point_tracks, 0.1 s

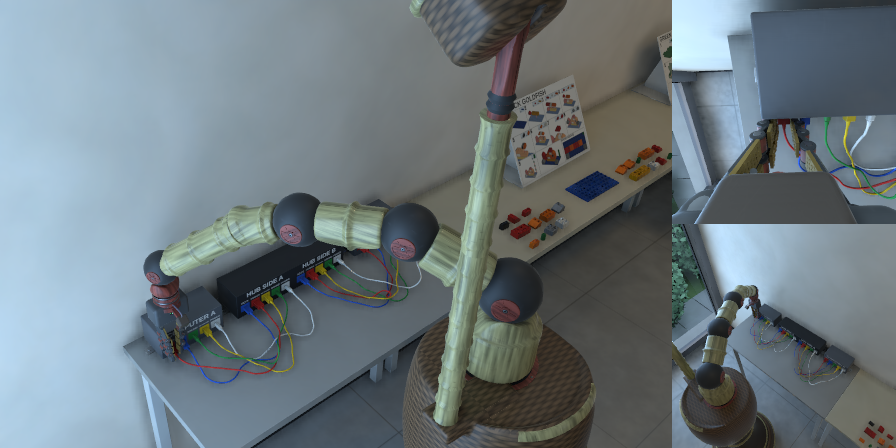R -416 321 1827, -3 79 61, 76 -38 53, 19. Base. Camera 1423, 3 -79 -61
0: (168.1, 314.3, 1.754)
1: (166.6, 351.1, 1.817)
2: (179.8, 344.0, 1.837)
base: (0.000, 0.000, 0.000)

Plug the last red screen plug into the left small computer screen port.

0: (168.3, 314.4, 1.753)
1: (164.3, 352.5, 1.812)
2: (182.6, 342.7, 1.840)
